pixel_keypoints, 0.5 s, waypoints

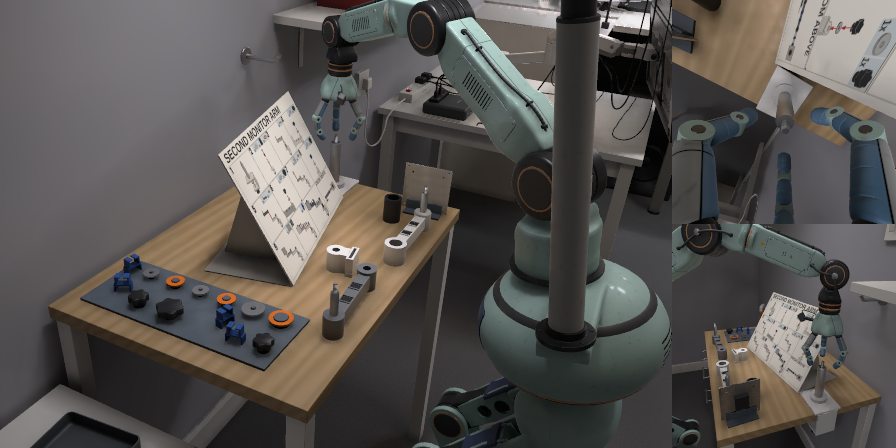R 3 -233 1667, -4 88 48, -89 -25 38, 69, tips 0 -42 146, 37 21 146, -36 21 146. Base. Camera 1529, 5 -88 -48

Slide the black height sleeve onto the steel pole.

R525288457536365461508357455t500507500i493495499m509494499 B500500500
